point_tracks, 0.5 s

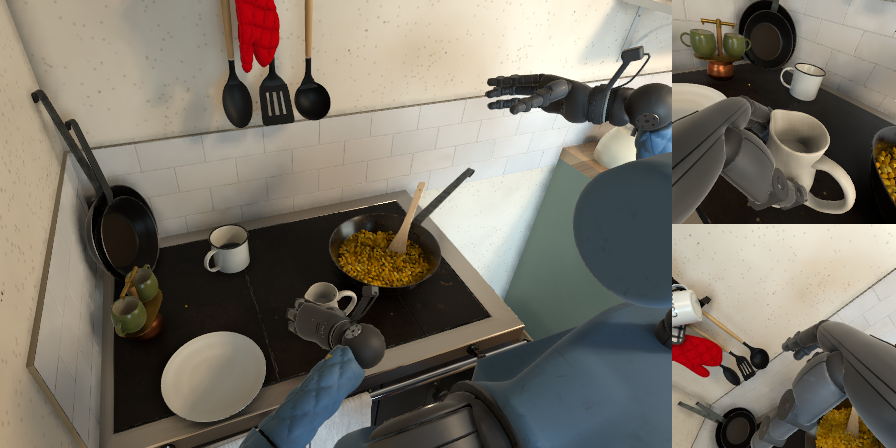R 302 -225 803, -99 16 7, -3 -55 84, 96, tips 17 -13 122, 29 106 124, 6 107 125, -18 107 121. L -29 183 945, 13 8 99, 98 15 -14, 60, tips 17 -9 124, 27 -84 125, 6 -87 125, -16 -82 121. Camera 803, 3 -78 -62
0: (572.8, 84.5, 0.795)
1: (516.2, 107.4, 0.754)
2: (493.5, 87.1, 0.851)
3: (0.017, -0.013, 0.122)
4: (0.029, 0.106, 0.124)
5: (0.006, 0.107, 0.125)
6: (-0.018, 0.107, 0.121)
10: (310.6, 317.6, 0.827)
11: (339.9, 313.8, 0.940)
12: (302.5, 306.9, 0.951)
13: (0.017, -0.009, 0.124)
14: (0.027, -0.084, 0.125)
15: (0.006, -0.087, 0.125)
16: (-0.016, -0.082, 0.121)

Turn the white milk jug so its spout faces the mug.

0: (572.7, 84.5, 0.795)
1: (516.1, 107.4, 0.754)
2: (493.4, 87.1, 0.851)
10: (294.7, 312.2, 0.832)
11: (333.5, 315.9, 0.930)
12: (307.1, 302.8, 0.955)
13: (0.021, -0.044, 0.117)
14: (0.025, -0.064, 0.122)
15: (0.006, -0.074, 0.123)
16: (-0.016, -0.077, 0.120)
